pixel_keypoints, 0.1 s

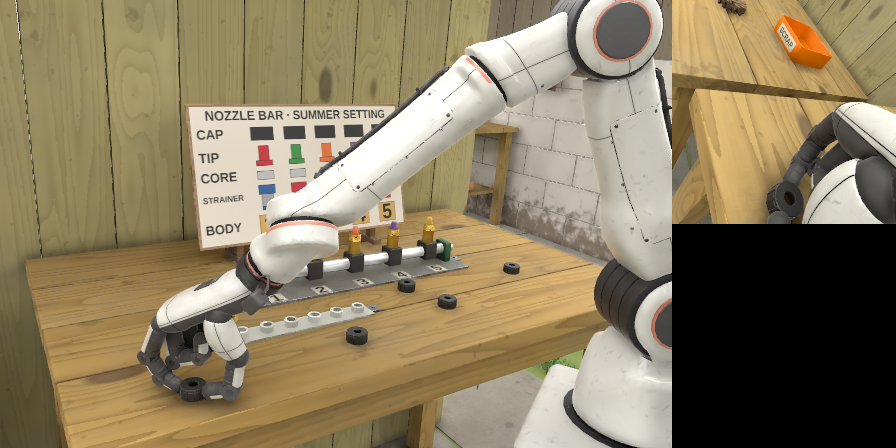R -196 235 799, -8 95 30, -97 -15 21, 15, tips 24 41 154, 24 92 156, 9 64 89, -14 59 80, -31 59 73. Base. Camera 467, 5 -96 -29

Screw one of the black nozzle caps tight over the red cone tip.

R360607502367729504353724500t501508498i501492497m500500500r500502499l501500500 B500500500
